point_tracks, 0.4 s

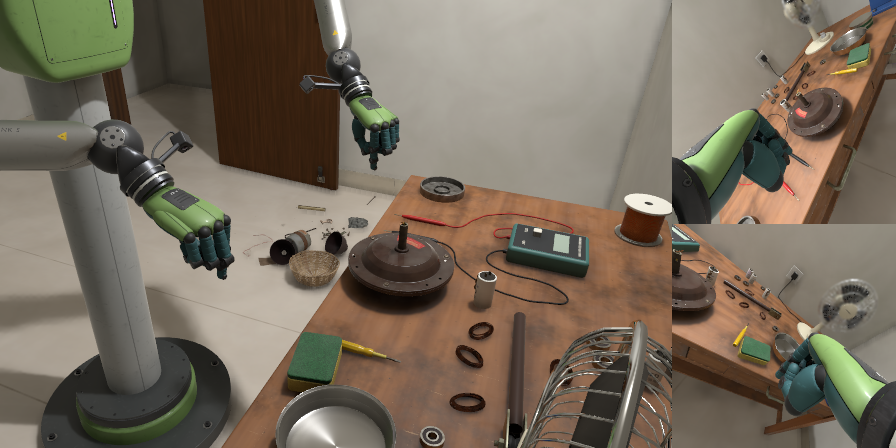R -166 68 766, 19 90 39, 86 3 -51, 0, tips 21 44 81, 18 48 125, 6 44 74, -10 40 66, -22 38 60. L 78 -124 1103, 11 94 32, -52 -22 83, 0, tips 21 -44 80, 17 -48 125, 6 -44 75, -10 -40 66, -22 -38 60. Camera 1318, 1 -87 -50
0: (193.6, 192.9, 0.720)
1: (213.0, 270.2, 0.771)
2: (223.5, 271.4, 0.761)
3: (0.021, 0.044, 0.081)
4: (0.018, 0.048, 0.125)
5: (0.006, 0.044, 0.074)
6: (-0.010, 0.040, 0.066)
7: (-0.022, 0.038, 0.060)
10: (367.7, 103.5, 1.064)
11: (370.2, 162.1, 1.111)
12: (375.9, 163.4, 1.094)
13: (0.021, -0.044, 0.080)
14: (0.017, -0.048, 0.125)
15: (0.006, -0.044, 0.075)
16: (-0.010, -0.040, 0.066)
17: (-0.022, -0.038, 0.060)

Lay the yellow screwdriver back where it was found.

0: (187.8, 191.9, 0.718)
1: (207.4, 269.4, 0.769)
2: (217.9, 270.5, 0.759)
3: (0.022, 0.045, 0.081)
4: (0.017, 0.048, 0.124)
5: (0.006, 0.043, 0.074)
10: (367.8, 103.6, 1.064)
11: (370.3, 162.2, 1.111)
12: (375.9, 163.5, 1.094)
13: (0.022, -0.045, 0.081)
